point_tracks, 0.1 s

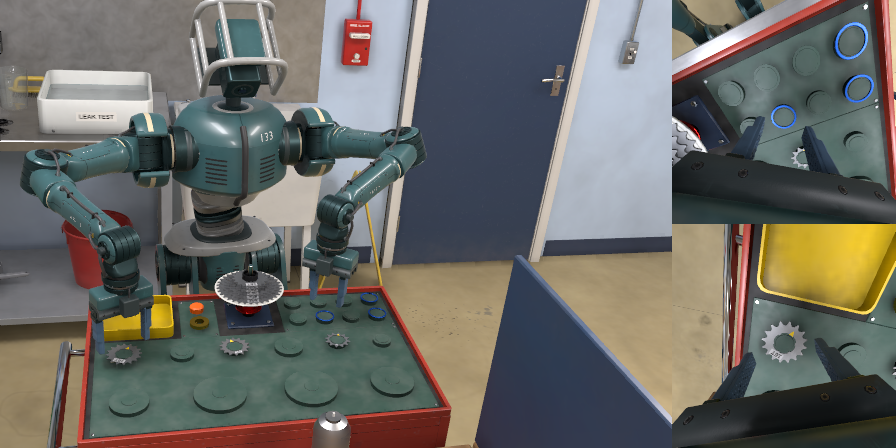R -417 226 1494, -9 90 43, 78 -21 60, 82. L -20 161 1681, -9 90 43, 93 23 -30, 53. Base. Camera 1898, 9 -90 -43
0: (120.1, 285.5, 1.443)
1: (96.9, 346.4, 1.464)
2: (146.2, 330.8, 1.525)
10: (330.6, 248.1, 1.629)
11: (341.2, 300.6, 1.670)
12: (310.8, 291.9, 1.692)
base: (0.000, 0.000, 0.000)

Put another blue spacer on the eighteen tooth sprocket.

0: (120.0, 285.6, 1.443)
1: (96.8, 346.5, 1.464)
2: (146.1, 330.8, 1.525)
10: (329.0, 259.2, 1.641)
11: (339.6, 311.1, 1.682)
12: (309.5, 302.4, 1.703)
